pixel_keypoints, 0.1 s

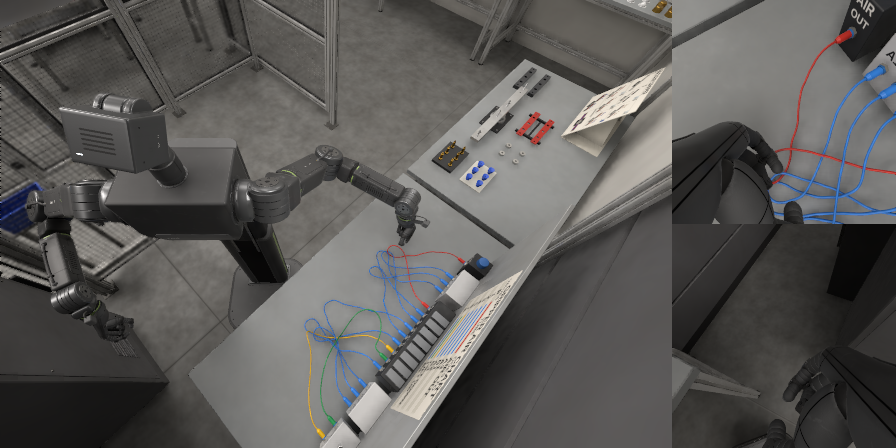R -648 337 961, 69 27 67, -53 83 21, 10, tips 14 23 91, 14 55 92, 6 37 62, -8 34 55, -18 33 50. L 246 76 1101, -24 91 35, -52 19 -84, 18, tips 14 -18 91, 14 -60 92, 5 -37 62, -9 -34 55, -18 -33 50. Base. Camera 1160, 2 -46 -89

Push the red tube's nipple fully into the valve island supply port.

R250654500298653501296659499t500500500i500500500m500500500r500501499l499500500 L575477502563523506566521498t500500500m500500500r500500500l500500500 B500500500
